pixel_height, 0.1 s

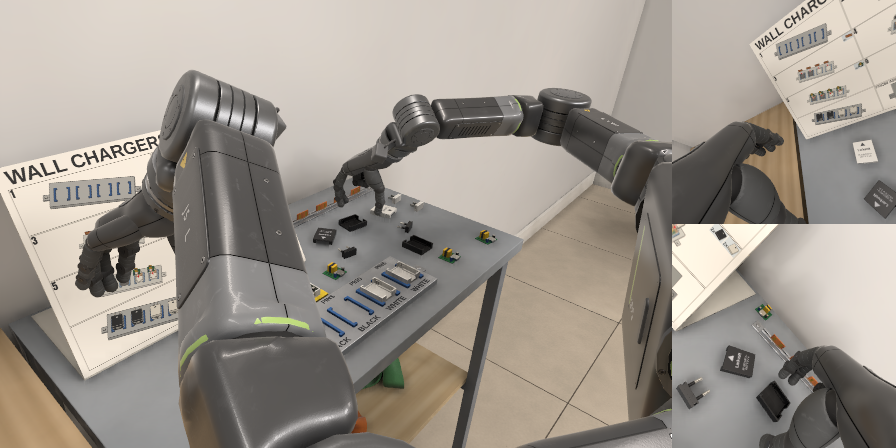R 63 456 923, 5 100 7, -85 1 53, 67, tips 14 6 124, 24 87 126, 6 88 125, -10 40 66, -21 39 60. L -174 316 425, 0 100 0, 91 0 -42, 96, tips 15 12 123, 21 -106 124, 4 -106 125, -13 -107 122, -28 -104 102. Base. Camera 525, 1 48 88, 100 -3 0

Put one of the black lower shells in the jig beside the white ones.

R353204054502520500501t500500500i500500500m500500500r500500500l500500500 L159290209 B500500500
